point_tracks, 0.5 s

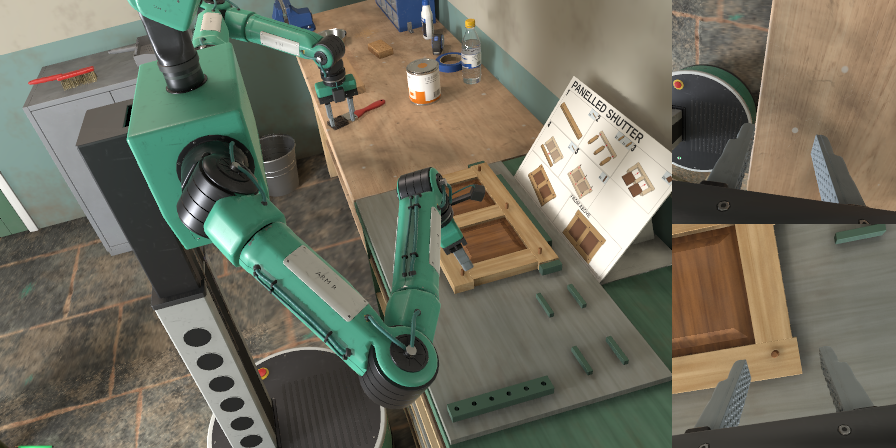R 263 62 1220, 49 62 61, 20 61 -77, 60. L 18 -306 1683, 18 75 64, 96 -27 4, 50. Base. Camera 1870, -18 -75 -64
0: (437.8, 217.1, 1.147)
1: (452.9, 240.6, 1.251)
2: (466.8, 265.2, 1.189)
10: (333.6, 80.3, 1.607)
11: (352.8, 114.6, 1.684)
12: (329.7, 120.9, 1.682)
base: (0.000, 0.000, 0.000)

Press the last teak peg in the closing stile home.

0: (429.7, 237.6, 1.036)
1: (447.0, 261.5, 1.141)
2: (461.9, 289.9, 1.079)
10: (333.5, 80.3, 1.605)
11: (352.6, 114.7, 1.683)
12: (329.5, 120.9, 1.680)
